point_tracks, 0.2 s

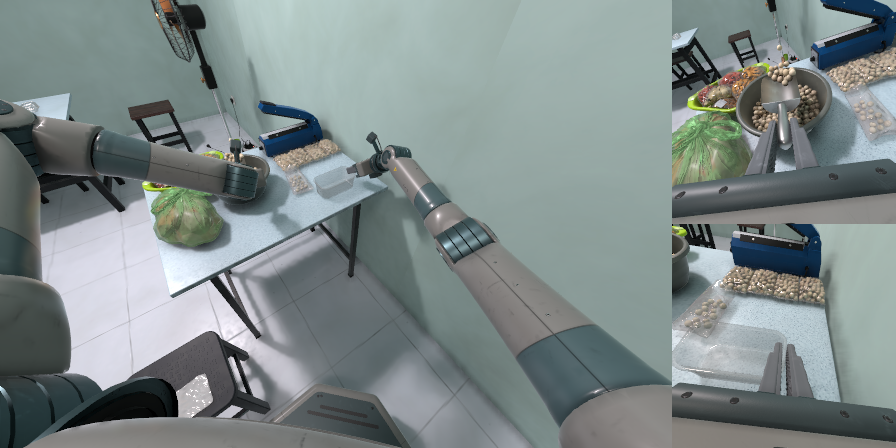R 60 -214 927, -46 -7 88, 82 -42 39, 7. L -311 -137 753, -38 -17 91, 91 -25 33, 21. Camera 602, 0 -67 -74
0: (368.0, 164.3, 0.820)
1: (347.5, 170.0, 0.921)
2: (353.0, 167.7, 0.932)
10: (238.6, 180.6, 0.644)
11: (245.0, 179.3, 0.760)
12: (231.6, 181.7, 0.746)

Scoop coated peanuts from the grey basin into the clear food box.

0: (367.9, 164.4, 0.821)
1: (347.5, 170.0, 0.921)
2: (352.9, 167.7, 0.932)
10: (238.8, 182.3, 0.644)
11: (242.5, 178.7, 0.756)
12: (236.0, 180.1, 0.750)
